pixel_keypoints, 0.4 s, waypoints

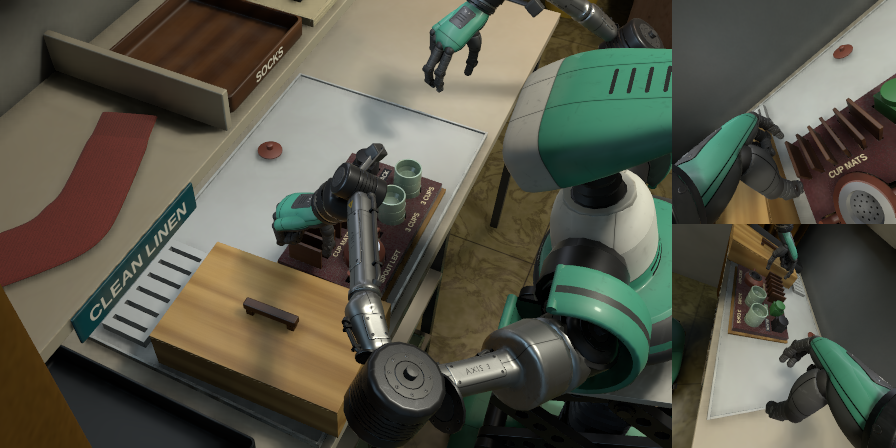R 223 -282 1446, -1 65 76, -83 41 -37, 62, tips 15 8 124, 24 85 125, 6 85 125, -10 40 66, -22 39 59. L -54 28 1262, 0 65 76, 89 35 -30, 48, tips 15 -4 124, 15 -89 125, 6 -44 73, -10 -40 63, -22 -39 58. Base. Camera 1866, 0 -65 -76

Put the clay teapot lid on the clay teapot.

R623199500632267501597291499t500500500i500500500m500499500r500500500l500500500 L463491416477587416455547429t500500500i500500500m500500501r500500503l500500502 B500500500
